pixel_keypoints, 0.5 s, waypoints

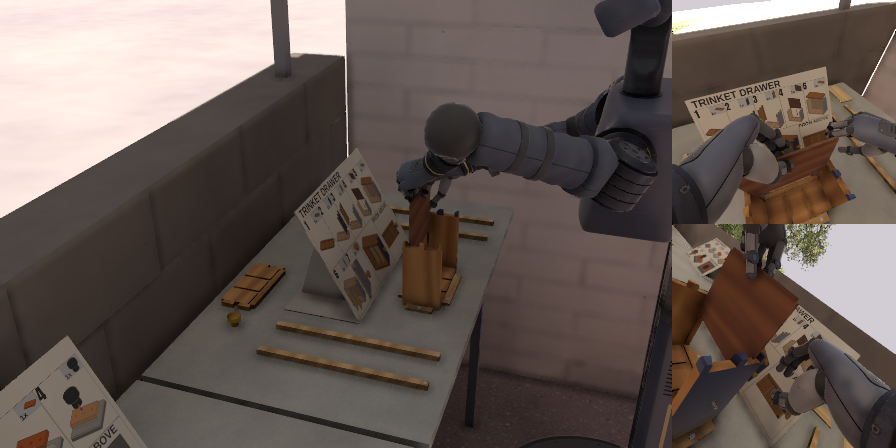R 220 -49 1858, -43 86 27, -86 -30 -42, 26, tips 15 26 124, 24 67 126, 7 67 126, -9 40 66, -21 39 59. L 195 -75 1687, 21 57 80, 93 12 -34, 1, tips 13 -36 124, 22 -52 124, 4 -52 124, -10 -43 56, -22 -37 57. Base. Camera 946, -3 -89 -45

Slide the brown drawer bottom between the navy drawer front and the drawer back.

R605409499592476500575465499t500500500m500500500r500500500l500500500 L575410501585458502579457501t502482493i499509496m501508496r500500500l500500500
